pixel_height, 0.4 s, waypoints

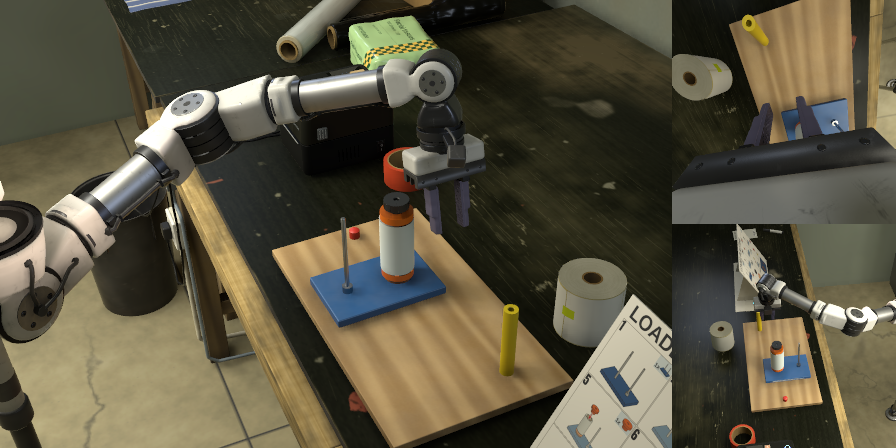R 126 768 1085, 8 98 -19, -93 0 -37, 34. Camera 995, -3 57 82, 100 6 0

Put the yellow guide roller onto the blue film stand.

R476247211490445492500
